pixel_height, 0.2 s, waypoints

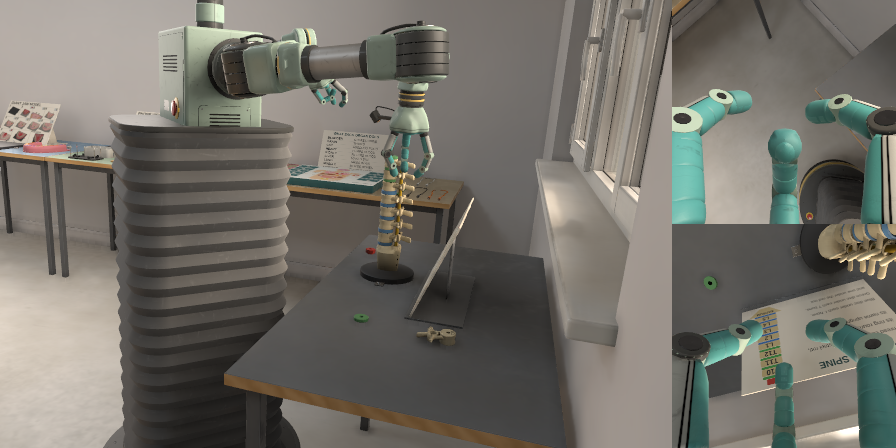R 174 199 1313, 1 100 9, 89 -5 46, 44, tips 0 -30 147, 26 15 147, -26 15 146. L -2 88 1887, 44 80 40, 83 -20 -53, 43, tips 0 29 138, 34 -20 147, 18 11 95. Base. Camera 523, 1 25 97, 100 -5 0

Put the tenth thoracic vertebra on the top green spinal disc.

R405195276504476499501t500500500i500500499m500500500 L333105436500500500501t500501501i500500500m500500500 B500500500
